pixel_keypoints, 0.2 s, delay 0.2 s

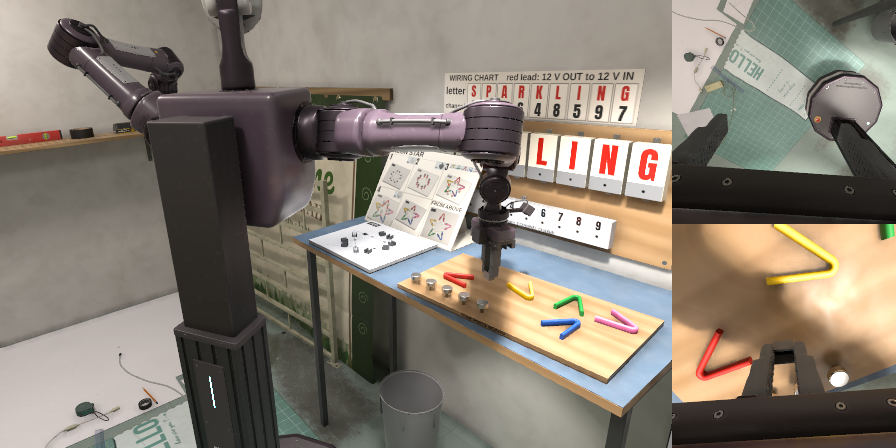R 374 110 1097, 6 94 33, 28 30 -91, 19. L -516 -229 1445, 5 94 33, 91 9 -40, 110. Base. Camera 571, -5 -94 -33

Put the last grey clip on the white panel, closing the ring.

R624482573620546562625549579 L332335500355393500323391500 B500500500
